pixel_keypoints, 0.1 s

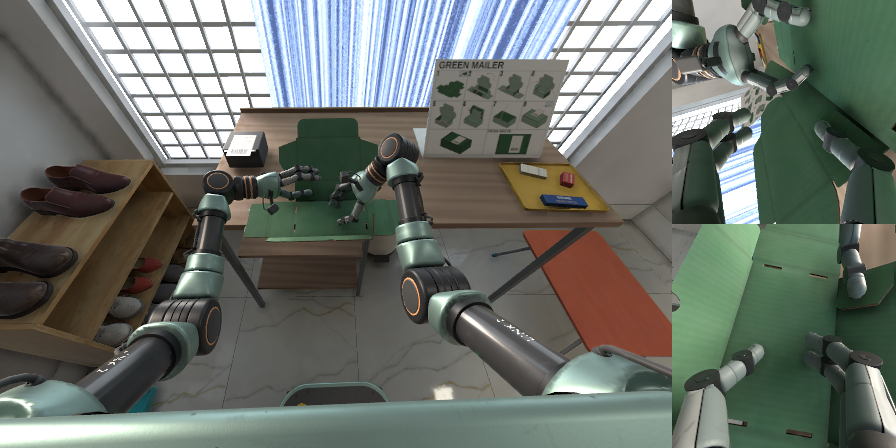R 8 -34 709, -58 55 60, -25 -82 52, 44, tips 0 -31 145, 12 30 147, -12 30 146. L -72 -112 699, 91 -11 39, -31 42 85, 70, tips 0 43 145, 12 -44 146, -12 -44 147. Base. Head -2 52. Camera 1341, 0 -62 -79

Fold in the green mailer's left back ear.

R529444511506499507499470513t500498500i500500500m500509502 L422443478462451486469424469t500501500i500500500m500500500 B500500500 E500501
